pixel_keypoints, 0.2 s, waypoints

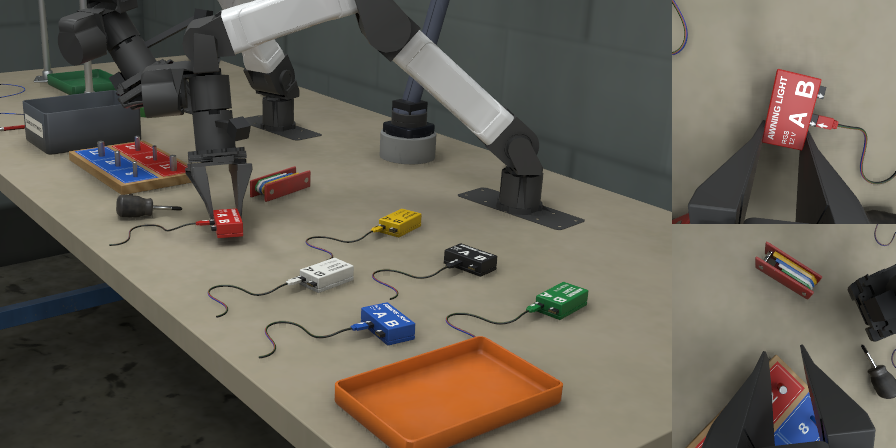R -219 -183 1482, 52 85 6, 0 7 -100, 31. L -154 -15 1300, 9 99 9, -97 10 -23, 34. Camera 472, 2 -94 -35

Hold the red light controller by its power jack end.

R323229499364328500360325500 L414303518405432519436428517
